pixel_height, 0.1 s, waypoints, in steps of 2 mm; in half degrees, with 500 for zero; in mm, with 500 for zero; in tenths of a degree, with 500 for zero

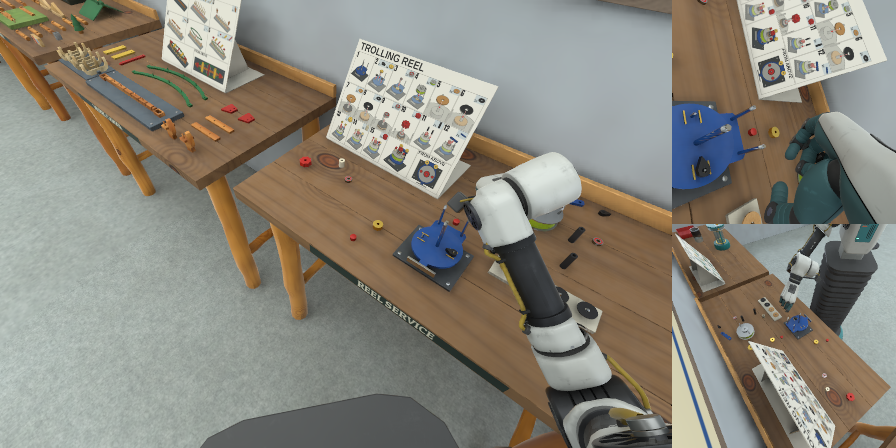R 306 489 421, 25 97 1, -2 0 100, 15, tips 17 26 106, 17 68 108, 7 44 74, -9 40 66, -22 39 60. Base. Camera 1483, 0 77 64, 100 0 0

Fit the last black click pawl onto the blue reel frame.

R512214492501492475499t500500500m500500500r500500500l500500500 B499500501
